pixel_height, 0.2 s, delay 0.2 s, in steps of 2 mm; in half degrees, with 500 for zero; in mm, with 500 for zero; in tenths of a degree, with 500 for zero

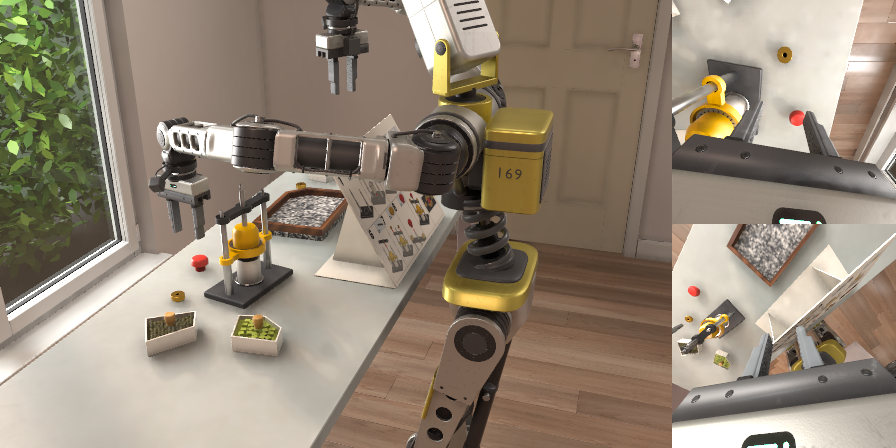R 6 370 1616, 0 100 1, 81 0 59, 35. L -331 616 1407, 1 100 0, -82 1 57, 56. Base. Camera 1633, -1 40 92, 100 3 0

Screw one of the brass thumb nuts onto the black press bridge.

R342086632 L176268475500503501500
